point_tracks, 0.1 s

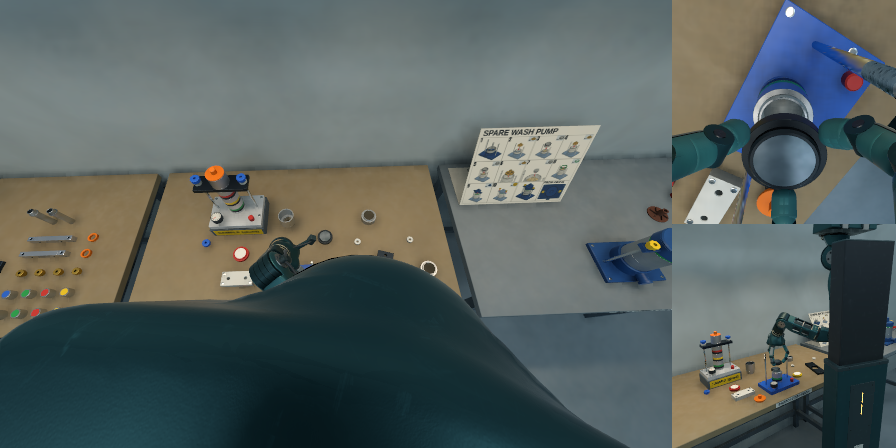R -143 139 771, 0 45 89, 3 89 -45, 54, tips 0 -34 152, 30 17 152, -31 18 152. Base. Camera 892, 0 -45 -89
0: (280.8, 255.3, 0.664)
1: (289.1, 256.9, 0.788)
2: (287.9, 280.3, 0.755)
3: (0.000, -0.034, 0.152)
4: (0.030, 0.017, 0.152)
5: (-0.031, 0.018, 0.152)
base: (0.000, 0.000, 0.000)

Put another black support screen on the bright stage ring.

0: (282.6, 257.5, 0.686)
1: (290.1, 261.0, 0.807)
2: (289.5, 279.2, 0.780)
3: (0.000, -0.030, 0.151)
4: (0.026, 0.015, 0.151)
5: (-0.026, 0.013, 0.151)
